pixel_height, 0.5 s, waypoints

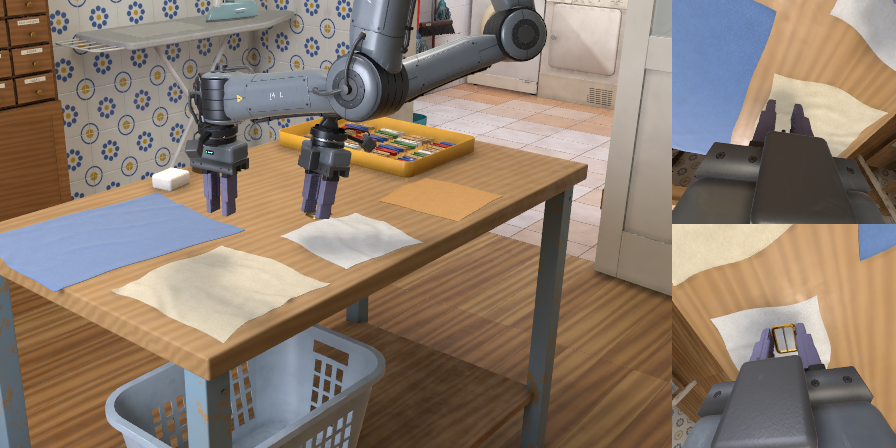R -31 578 1556, -16 98 -13, -62 0 78, 34. L -202 551 1496, 0 100 0, 86 0 -52, 24. Base. Camera 644, 0 36 93, 100 -1 0

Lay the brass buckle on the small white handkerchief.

R315208066500500500491 L220205092 B422555355
